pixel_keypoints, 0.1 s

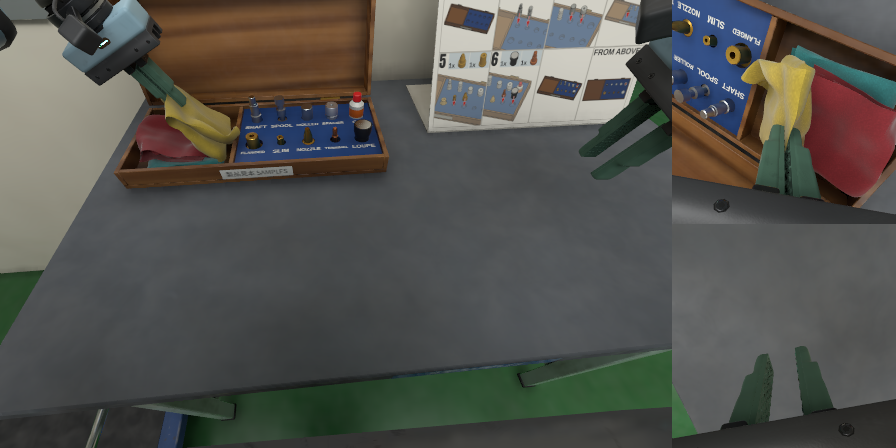R 301 -74 319, -10 45 89, -6 -89 44, 22. L -261 -203 459, 38 43 82, -89 41 20, 2. Base. Head -4 53. Camera 353, 0 -60 -80

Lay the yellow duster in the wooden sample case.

R886245501 L251212511331321505339312504
